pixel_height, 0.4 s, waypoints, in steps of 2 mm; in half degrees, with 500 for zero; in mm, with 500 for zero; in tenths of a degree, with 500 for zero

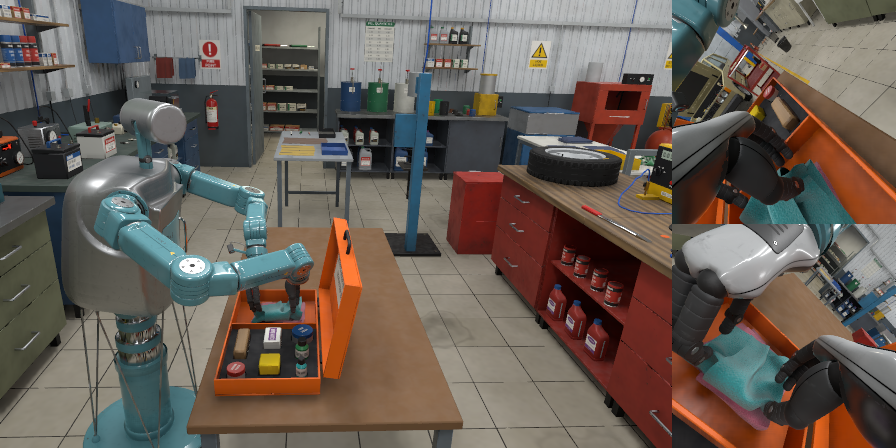R -107 710 1247, 0 100 1, -6 -1 100, 27, tips 15 25 124, 21 67 125, 4 68 126. L -215 708 1241, 13 99 -2, -5 2 100, 27, tips 15 -26 124, 21 -68 125, 4 -68 125. Base. Camera 1580, 1 34 94, 100 -3 0

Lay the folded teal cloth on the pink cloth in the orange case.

R293301434500500500499t500500500i500500500m500500500 L256301435500500500501t500501500i500500500m500500500
